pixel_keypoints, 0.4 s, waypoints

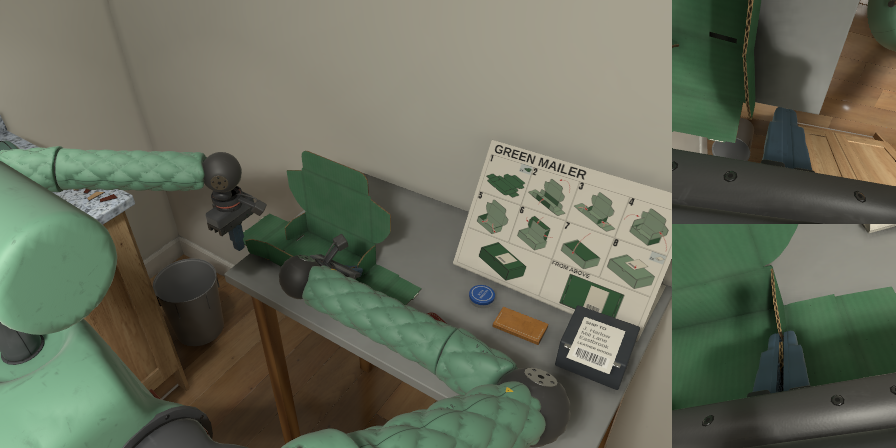R 44 109 1411, 56 1 83, 78 35 -52, 3. L -233 49 1473, 8 78 63, -63 53 -57, 0. Base. Camera 1007, -7 -78 -63

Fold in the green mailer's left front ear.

R489574501516567500521572502 L410468521409537512426517527 B500500500
